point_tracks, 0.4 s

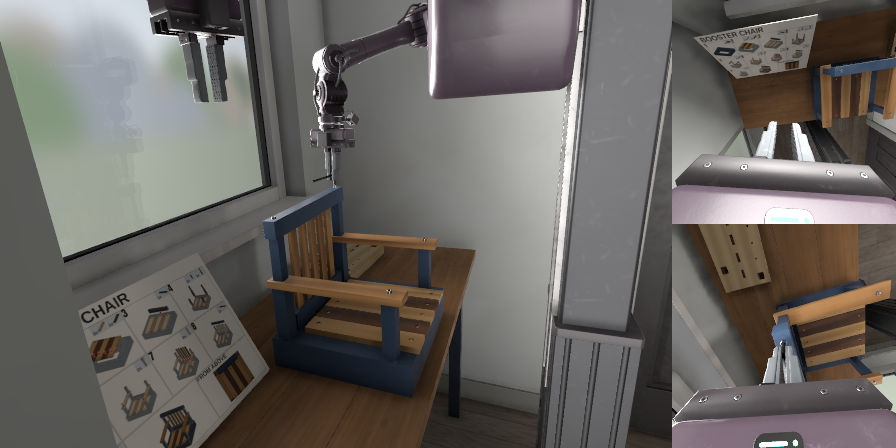R -7 -128 1044, 2 97 23, 81 12 -57, 5. L -174 -180 546, 7 96 29, 61 -27 74, 20. Base. Camera 546, -7 -96 -29
0: (331.0, 128.1, 1.017)
1: (328.5, 174.6, 1.051)
2: (336.0, 175.0, 1.037)
10: (194.1, -4.8, 0.511)
11: (221.4, 92.2, 0.561)
12: (196.5, 92.9, 0.531)
base: (0.000, 0.000, 0.000)

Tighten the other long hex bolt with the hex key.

0: (331.6, 128.8, 1.017)
1: (329.4, 174.9, 1.056)
2: (334.8, 175.8, 1.037)
10: (194.2, -4.8, 0.511)
11: (221.5, 92.1, 0.561)
12: (196.6, 92.9, 0.531)
